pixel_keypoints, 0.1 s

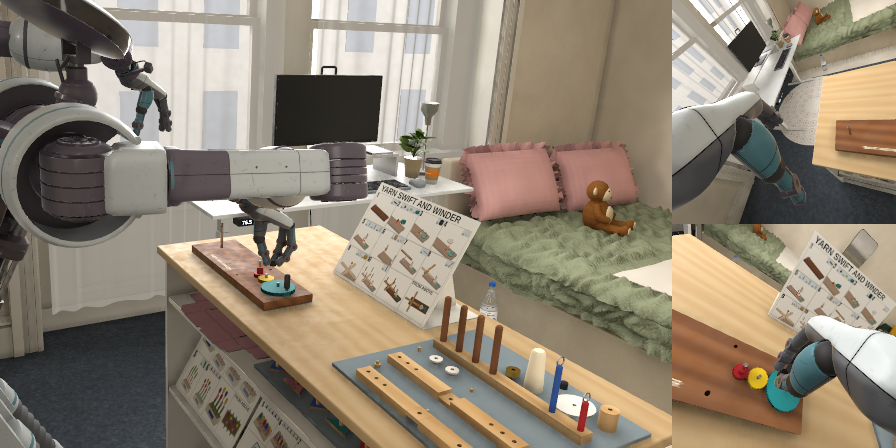R -167 90 1899, -6 96 29, 90 -7 44, 7, tips 21 42 153, 34 67 155, 8 72 155. L -525 -271 2038, -7 95 29, -38 25 -89, 119, tips 21 14 152, 30 -130 154, 6 -130 154. Base. Camera 755, 7 -95 -29

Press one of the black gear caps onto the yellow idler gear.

R434488510430553511436551509t501511497i499497498m501495498 L315293500301362500330352500 B500500500
